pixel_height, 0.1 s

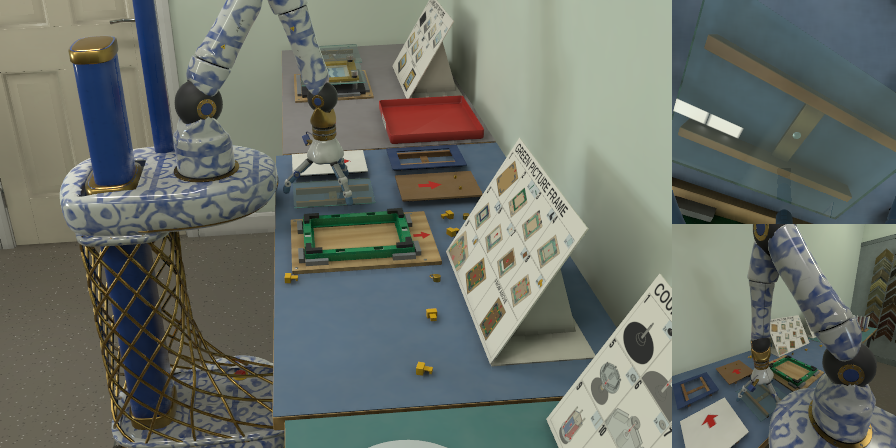R -58 880 1931, 0 100 0, 100 0 5, 142, tips 0 -103 132, 90 52 133, -88 51 134. Base. Camera 901, -2 45 89, 100 4 0

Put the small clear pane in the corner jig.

R327194012500500500500t500499500i500500499m497502498
